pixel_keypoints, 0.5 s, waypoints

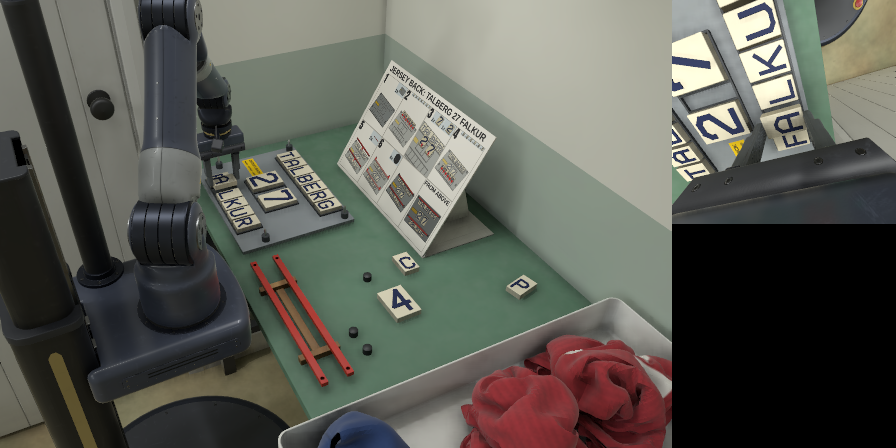R -274 -114 1575, 0 79 61, -90 27 -35, 55. Base. Camera 925, 0 -79 -61

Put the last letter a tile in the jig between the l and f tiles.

R383372506401431505375441507 B500500500
